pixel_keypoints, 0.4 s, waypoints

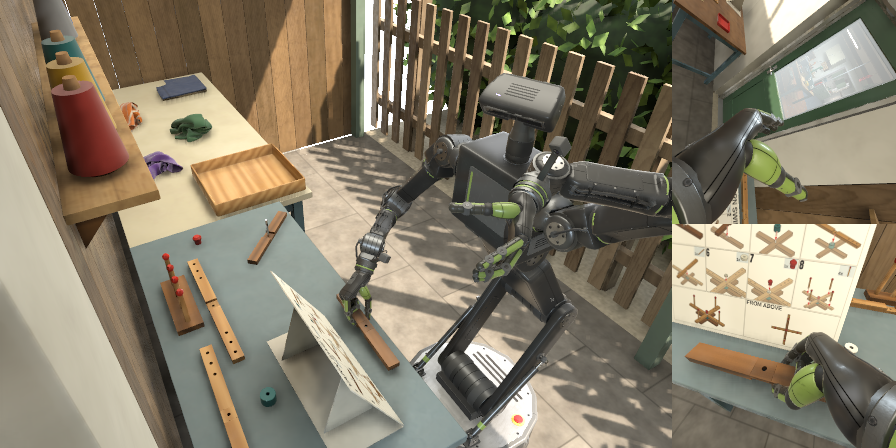R 74 281 1468, 26 96 12, -89 29 -35, 16, tips 14 26 124, 15 70 125, 6 44 64, -10 41 57, -22 41 52. L 214 20 796, -97 17 -15, -22 -81 54, 96, tips 15 12 123, 21 -106 124, 4 -106 125, -13 -107 122, -28 -104 102. Base. Camera 1151, -2 -80 -60

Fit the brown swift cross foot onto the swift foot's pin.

R514546519523603513516605519t506541480i508455477m500501498r500502499l500501499 L699498501 B500500500
